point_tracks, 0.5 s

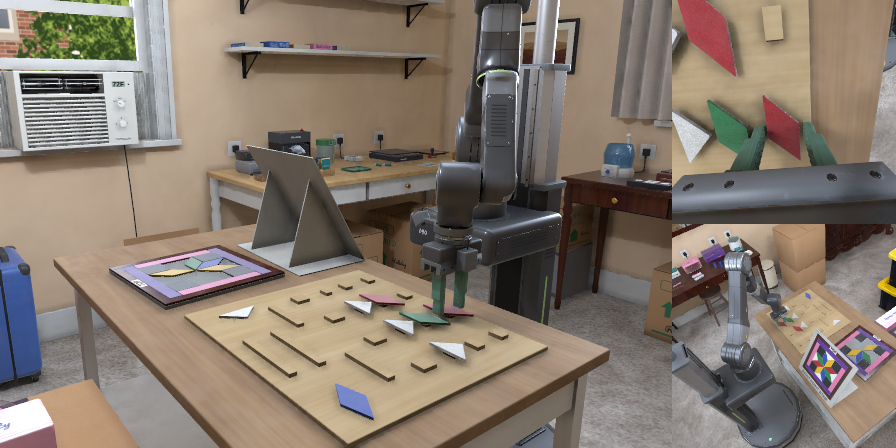R 207 147 1036, -1 97 25, 79 -15 59, 45. Base. Camera 428, 0 -97 -25
0: (451.8, 240.3, 1.006)
1: (435.7, 307.5, 1.017)
2: (459.7, 299.2, 1.055)
base: (0.000, 0.000, 0.000)

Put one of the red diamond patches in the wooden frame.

0: (451.0, 239.8, 1.007)
1: (438.0, 306.2, 1.021)
2: (456.9, 299.6, 1.052)
